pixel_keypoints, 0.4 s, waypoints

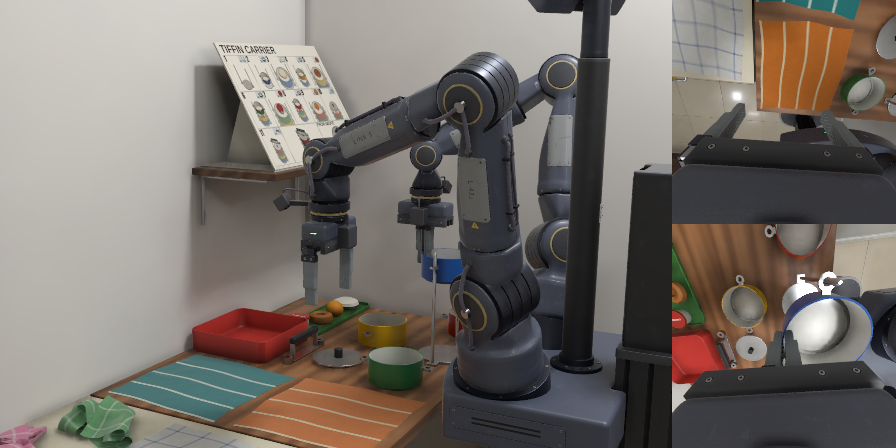R 191 72 1861, 0 98 18, 87 9 -48, 3. L -12 111 1463, -1 98 19, 47 -16 87, 110. Base. Camera 625, 1 -98 -18

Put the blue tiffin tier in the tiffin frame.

R587542511583621510590623512 L492492500 B500500500
